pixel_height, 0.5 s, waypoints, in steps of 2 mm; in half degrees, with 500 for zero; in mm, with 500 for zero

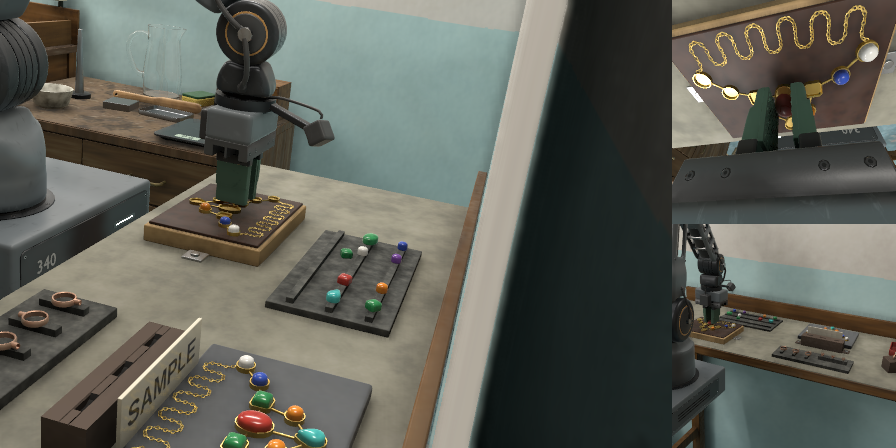R -83 274 831, -1 100 1, -26 0 -97, 16. Camera 1166, 5 34 94, 99 -14 0

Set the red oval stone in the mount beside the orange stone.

R234207434500500500484
